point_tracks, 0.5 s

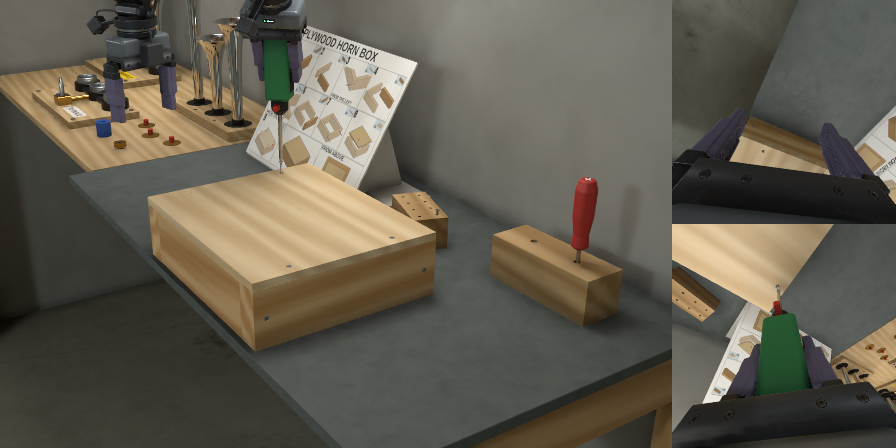R -92 -251 1432, 6 73 68, -98 -8 18, 46. L -323 -195 1464, 1 92 39, 66 -30 69, 94. Base. Camera 612, 0 -92 -40
0: (271.0, 4.7, 1.350)
1: (298.7, 71.4, 1.426)
2: (259.9, 69.3, 1.437)
10: (136.3, 35.5, 1.417)
11: (169.9, 100.1, 1.504)
12: (114.9, 114.2, 1.425)
base: (0.000, 0.000, 0.000)

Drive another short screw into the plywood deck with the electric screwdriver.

0: (270.6, 9.4, 1.351)
1: (295.9, 75.6, 1.427)
2: (262.8, 74.0, 1.438)
10: (136.0, 35.5, 1.417)
11: (169.7, 100.2, 1.503)
12: (114.6, 114.3, 1.425)
